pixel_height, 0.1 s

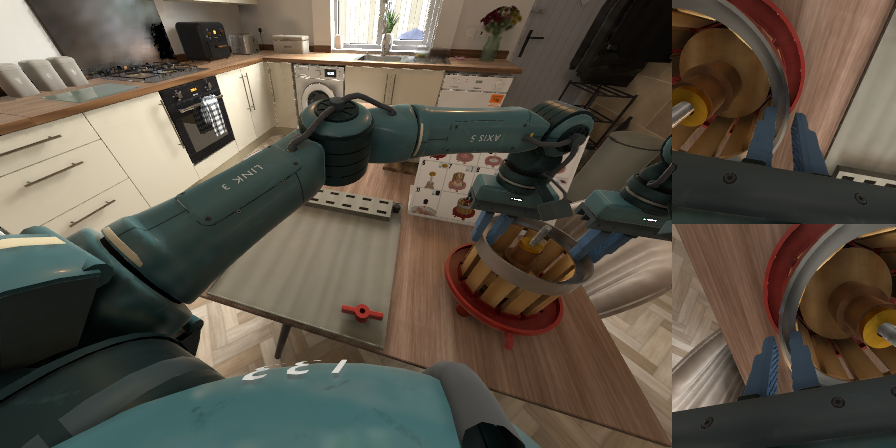R 464 325 266, 0 100 0, -96 0 27, 13. L 297 323 312, 0 100 -1, -96 0 29, 17. Base. Head 26 43. Camera 506, 0 68 73, 100 0 0

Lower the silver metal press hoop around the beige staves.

R585253181500501500506 L482234182500501500503 B500500500 E499500
